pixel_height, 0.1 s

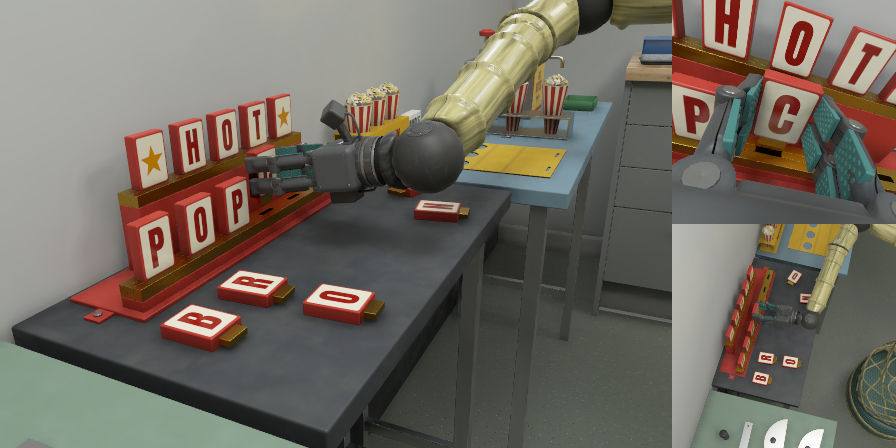R -95 223 808, -87 17 45, 46 0 89, 49. Camera 320, -1 35 94, 100 2 0

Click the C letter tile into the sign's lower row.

R271170096500500500490
